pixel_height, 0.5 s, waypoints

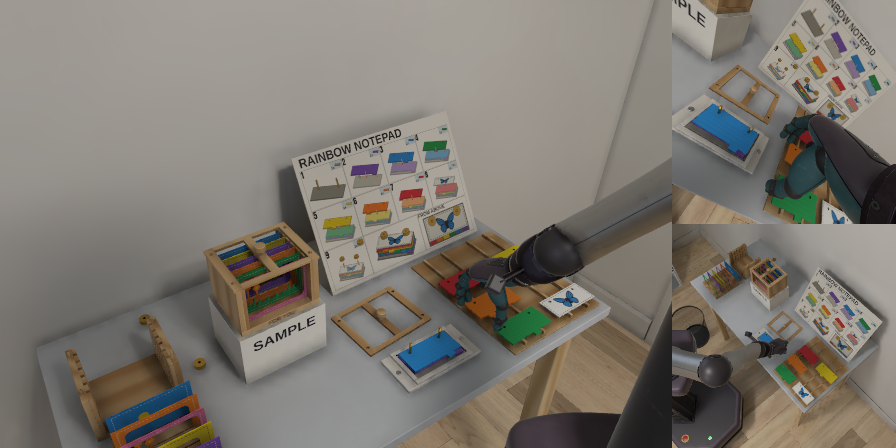R 257 723 753, 1 100 1, -54 0 84, 67, tips 15 6 125, 24 88 125, 6 88 125, -10 40 66, -22 39 60. Base. Camera 811, -1 57 82, 100 1 0

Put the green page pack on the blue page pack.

R527304070499499501499t500500500i500501500m500500500r500500500l500500500
